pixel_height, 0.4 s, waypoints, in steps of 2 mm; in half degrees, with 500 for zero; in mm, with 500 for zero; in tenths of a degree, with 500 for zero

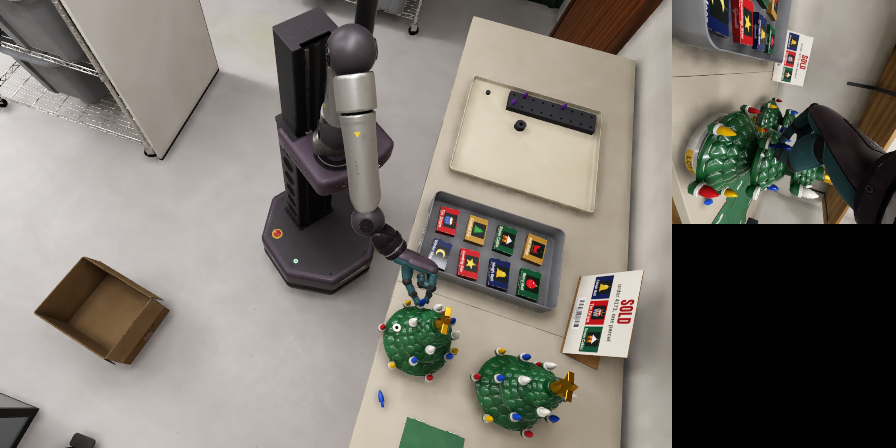R 251 946 236, 13 55 -83, 99 -3 14, 1, tips 14 36 124, 16 58 125, 7 45 63, -10 43 56, -22 42 51. Base. Camera 1953, 4 91 41, 100 -5 0

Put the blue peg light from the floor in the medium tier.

R422297505500500500499t504514496i502486495m500500500r500499500l501499501 B500500500
